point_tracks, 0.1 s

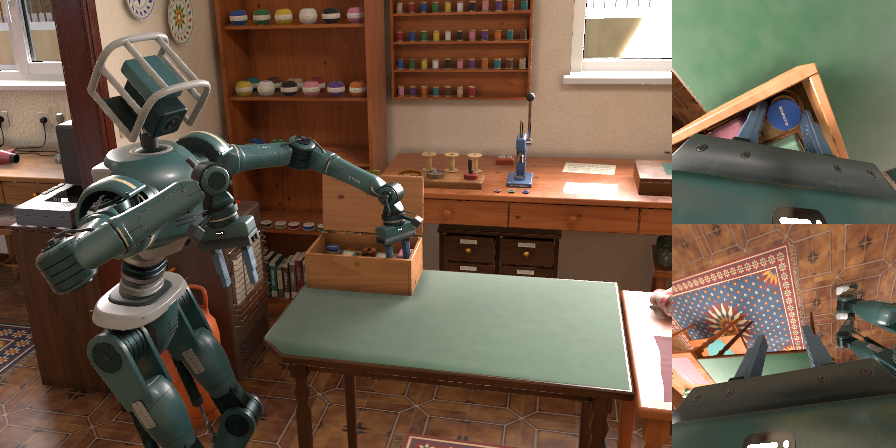R -191 107 1492, 22 93 30, -94 12 33, 49. L 185 115 2208, 14 96 23, -82 24 -52, 47. Base. Camera 1740, -5 -94 -35
0: (222.2, 221.0, 1.456)
1: (254.3, 275.8, 1.481)
2: (222.7, 279.2, 1.504)
10: (393.4, 222.8, 2.180)
11: (389.4, 265.5, 2.191)
12: (407.1, 259.4, 2.226)
base: (0.000, 0.000, 0.000)

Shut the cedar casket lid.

0: (222.3, 221.1, 1.456)
1: (254.4, 275.9, 1.481)
2: (222.8, 279.2, 1.503)
10: (393.3, 219.5, 2.177)
11: (389.3, 262.3, 2.188)
12: (407.0, 256.2, 2.223)
